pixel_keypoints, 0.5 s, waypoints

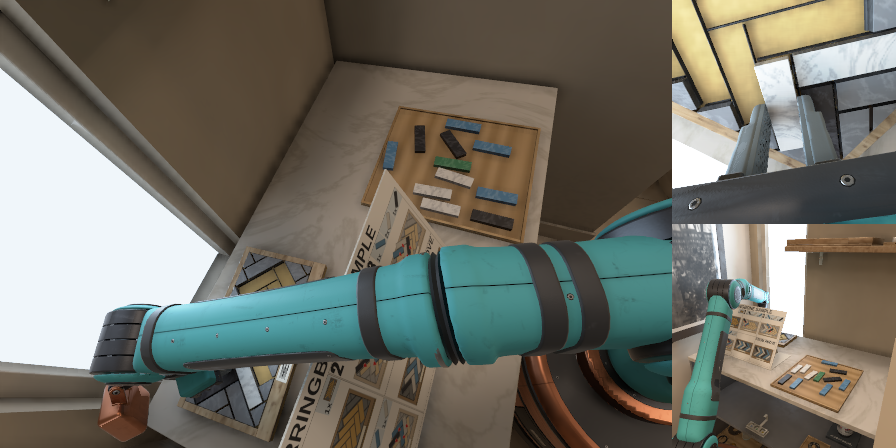R -211 251 600, 14 46 88, 48 75 -47, 24. Base. Camera 649, -14 -46 -88

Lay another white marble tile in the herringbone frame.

R350692504381681509390726497
